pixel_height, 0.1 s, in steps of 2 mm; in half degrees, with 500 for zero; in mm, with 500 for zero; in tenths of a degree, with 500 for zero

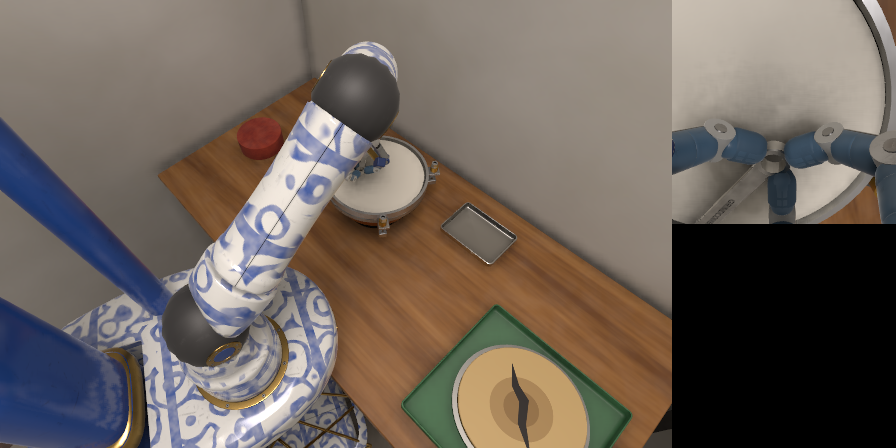R -1 737 628, -1 100 -3, -100 -1 4, 15, tips 0 -20 131, 10 4 131, -14 6 131. Base. Camera 1642, -6 83 55, 100 7 0

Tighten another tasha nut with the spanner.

R359173452500497500485t501517487i490490490m507486490 B500500500
